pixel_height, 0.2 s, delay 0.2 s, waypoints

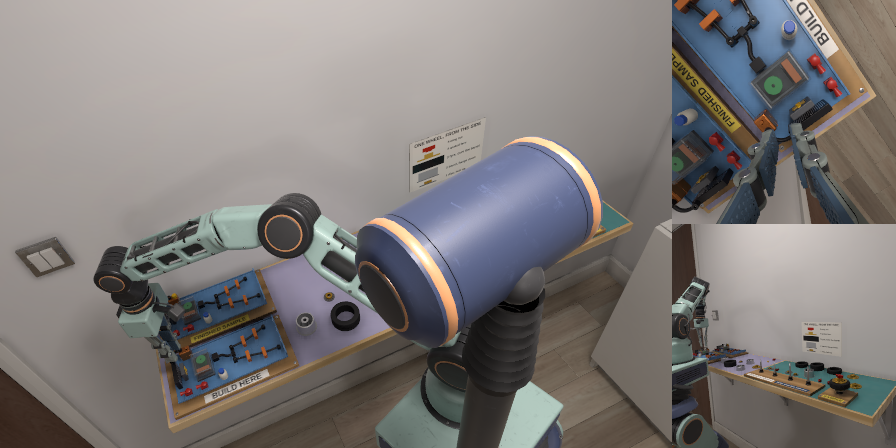R -476 914 577, 0 100 0, 0 0 -100, 17. Base. Camera 1005, -8 70 71, 99 11 0

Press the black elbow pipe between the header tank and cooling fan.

R170348091500531500500 B500500500
